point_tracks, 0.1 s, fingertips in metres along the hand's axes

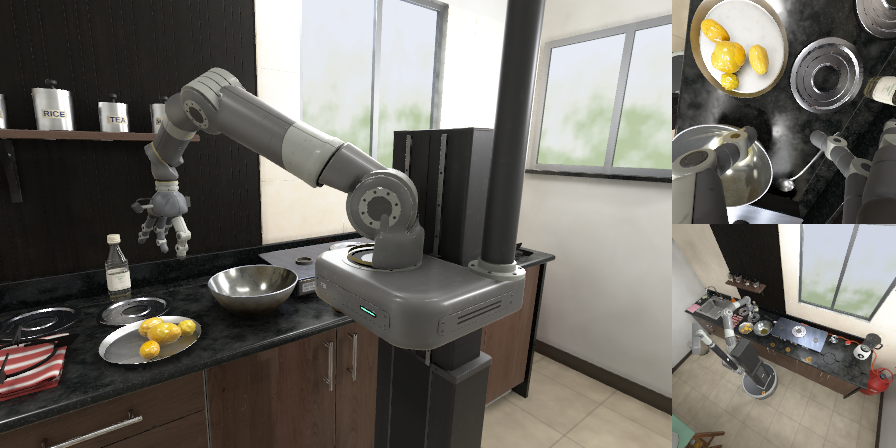R -491 74 1076, -2 98 22, -79 -15 59, 72, tips 0 -49 176, 30 125 157, 0 46 178, -30 125 157. Base. Camera 1346, 1 -98 -21
0: (168.0, 208.4, 1.050)
1: (179.6, 250.7, 1.049)
2: (163.4, 245.0, 1.103)
3 thumb: (0.000, -0.049, 0.176)
4 index: (0.030, 0.125, 0.157)
5 middle: (0.000, 0.046, 0.178)
6 ring: (-0.030, 0.125, 0.157)
base: (0.000, 0.000, 0.000)

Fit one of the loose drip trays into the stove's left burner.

0: (168.0, 211.4, 1.060)
1: (175.2, 254.2, 1.051)
2: (167.3, 246.5, 1.122)
4 index: (0.030, 0.124, 0.158)
5 middle: (0.000, 0.047, 0.178)
6 ring: (-0.030, 0.124, 0.158)
